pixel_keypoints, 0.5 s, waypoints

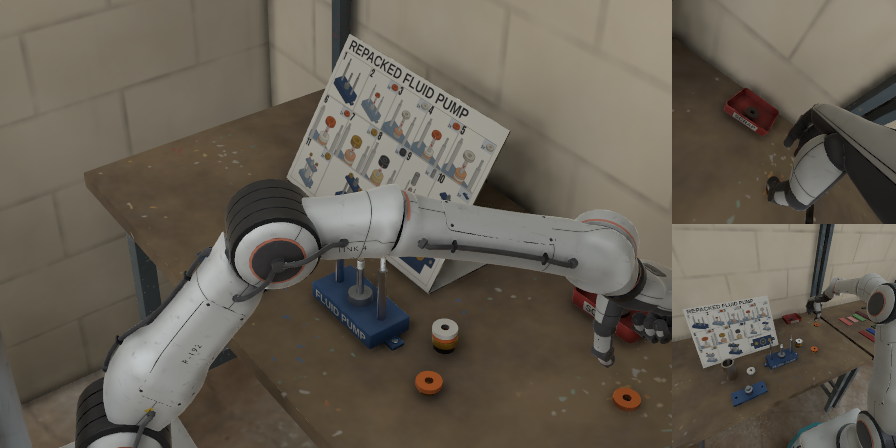R 429 176 1475, 3 79 61, 81 -37 44, 39, tips 22 23 173, 22 105 167, 9 62 106, -14 57 94, -30 55 84. Base. Camera 1104, 0 -80 -60

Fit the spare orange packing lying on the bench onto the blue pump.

R808622483788727482799698486t503508482i501496490m500500500r500500499l500500499 B500500500
